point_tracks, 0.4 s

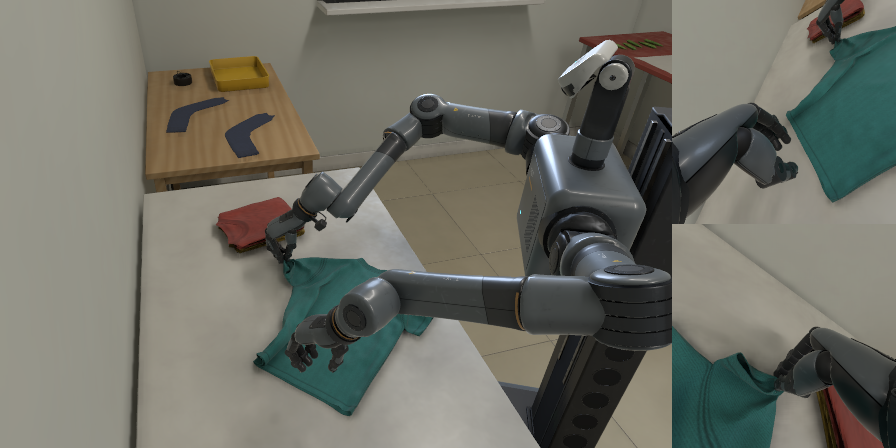R -140 86 1361, -1 81 58, -100 1 -3, 0, tips 16 38 125, 24 51 125, 6 50 126, -13 47 121. L -26 252 969, 3 83 56, 86 27 -44, 29, tips 17 -24 123, 26 -70 124, 6 -70 124, -15 -70 121. Base. Camera 1671, 2 -81 -58
0: (279.1, 218.2, 1.291)
1: (285.3, 255.8, 1.361)
2: (277.6, 255.8, 1.360)
3: (0.016, 0.038, 0.125)
4: (0.024, 0.051, 0.125)
5: (0.006, 0.050, 0.126)
6: (-0.013, 0.047, 0.121)
10: (318.0, 311.6, 0.902)
11: (332.1, 364.2, 0.958)
12: (309.9, 354.0, 0.979)
13: (0.017, -0.024, 0.123)
14: (0.026, -0.070, 0.124)
15: (0.006, -0.070, 0.124)
16: (-0.015, -0.070, 0.121)
base: (0.000, 0.000, 0.000)

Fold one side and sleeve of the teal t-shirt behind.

0: (278.9, 218.5, 1.289)
1: (285.2, 256.1, 1.360)
2: (277.4, 256.2, 1.359)
3: (0.019, 0.056, 0.119)
4: (0.023, 0.041, 0.121)
5: (0.006, 0.044, 0.123)
10: (296.9, 304.6, 0.920)
11: (316.6, 357.5, 0.971)
12: (294.9, 349.3, 0.995)
13: (0.017, -0.023, 0.123)
16: (-0.014, -0.070, 0.121)
base: (0.000, 0.000, 0.001)
